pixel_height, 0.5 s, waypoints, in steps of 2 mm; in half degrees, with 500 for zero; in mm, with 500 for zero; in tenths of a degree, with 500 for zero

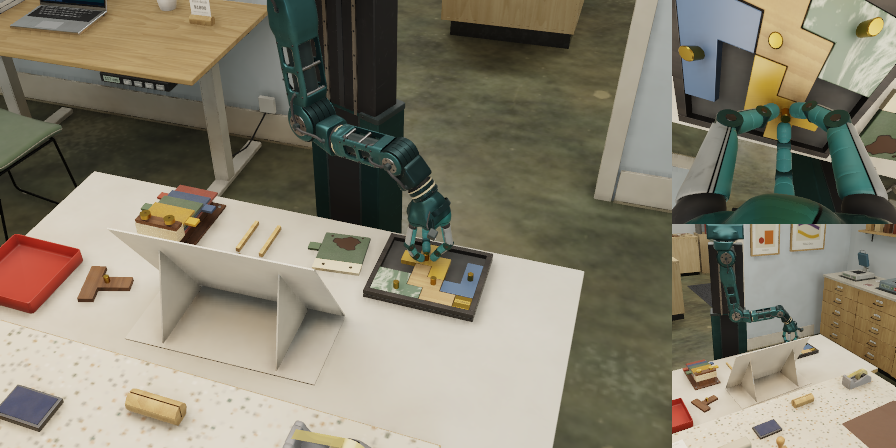R 162 1112 1285, 1 100 -4, -86 3 51, 16, tips 0 -15 152, 14 8 153, -15 9 152. Base. Camera 1995, -2 62 78, 100 4 0

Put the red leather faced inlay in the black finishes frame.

R402237465503503499524t500487500i511506500m491506501 B500500500
